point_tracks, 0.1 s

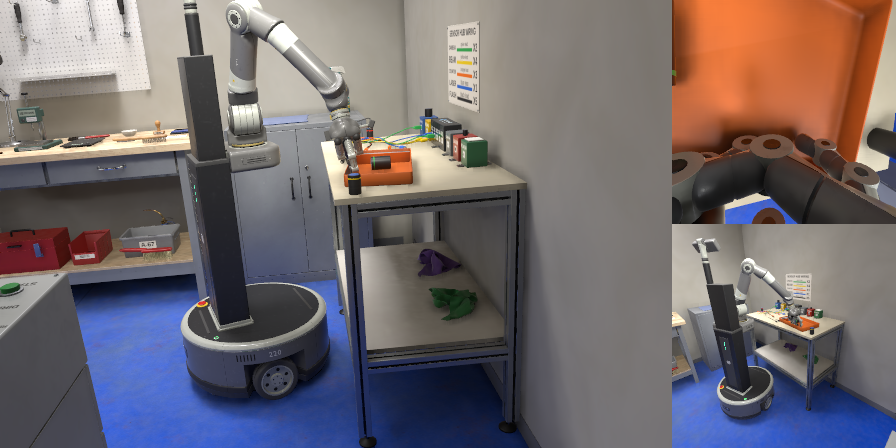R 62 -166 1808, 25 97 -1, -1 -1 -100, 11, tips 0 -12 155, 30 -53 61, 0 22 178, -30 -54 60. Base. Camera 1274, -8 -95 -30
0: (344.8, 135.2, 1.809)
1: (354.2, 171.8, 1.824)
2: (354.4, 170.8, 1.792)
3: (0.000, -0.012, 0.155)
4: (0.030, -0.053, 0.061)
5: (0.000, 0.022, 0.178)
6: (-0.030, -0.054, 0.060)
base: (0.000, 0.000, 0.000)

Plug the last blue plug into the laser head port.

0: (343.9, 135.5, 1.809)
1: (353.4, 172.1, 1.823)
2: (353.7, 171.2, 1.793)
3: (0.000, -0.011, 0.155)
4: (0.030, -0.052, 0.061)
5: (0.000, 0.023, 0.178)
6: (-0.030, -0.053, 0.060)
